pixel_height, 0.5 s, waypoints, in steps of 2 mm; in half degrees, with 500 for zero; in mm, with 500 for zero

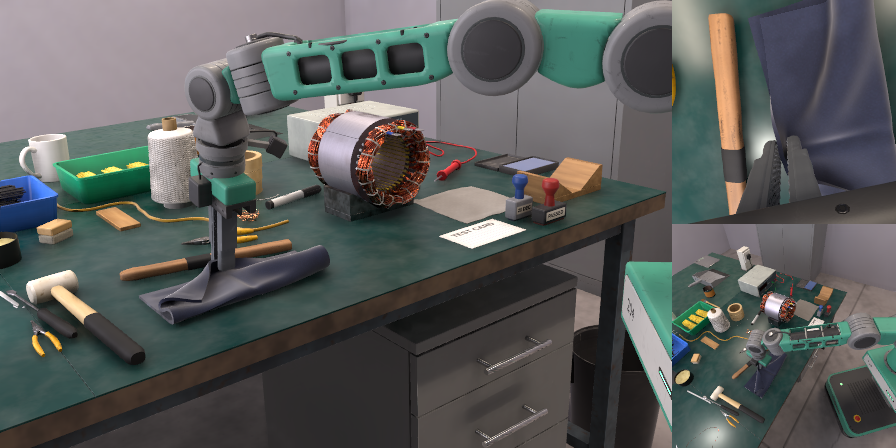R -186 404 1018, -11 98 15, 57 18 -80, 10. Camera 1194, -1 33 94, 100 5 0

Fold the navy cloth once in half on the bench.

R220255396500500500513
